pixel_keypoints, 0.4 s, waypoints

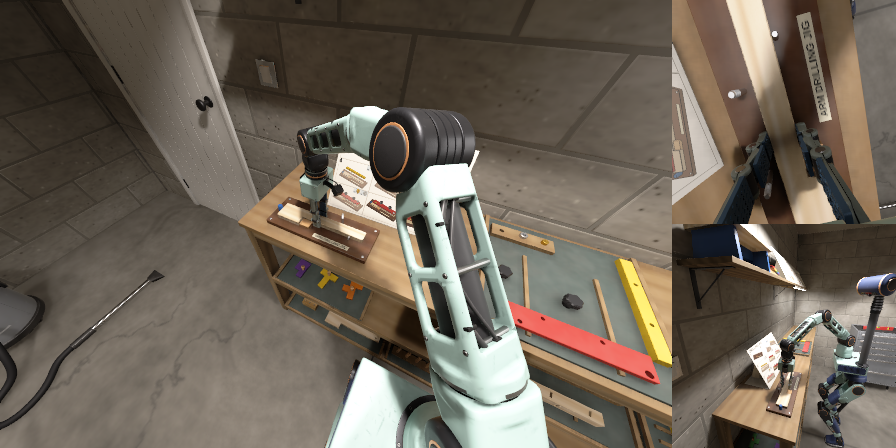R -54 -22 770, 1 66 75, -45 67 -59, 34. Base. Camera 607, 0 -66 -75

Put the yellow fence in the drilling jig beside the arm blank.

R481449500488480505478499495 B500500500
